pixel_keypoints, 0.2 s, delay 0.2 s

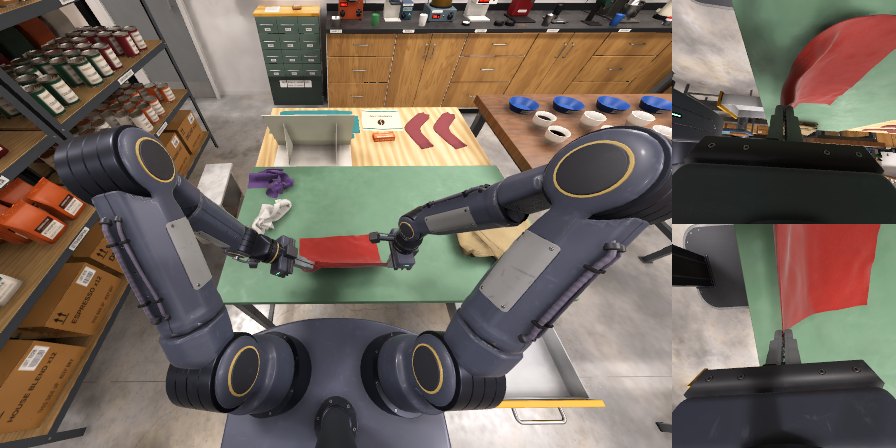R 176 125 717, -8 57 82, -4 -82 57, 2. L -87 132 715, 71 39 59, -3 -82 57, 2. Base. Head 0 55. Camera 1591, 0 -57 -82

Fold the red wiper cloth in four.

R567551493554579498554573490 L440564494472572498472586490
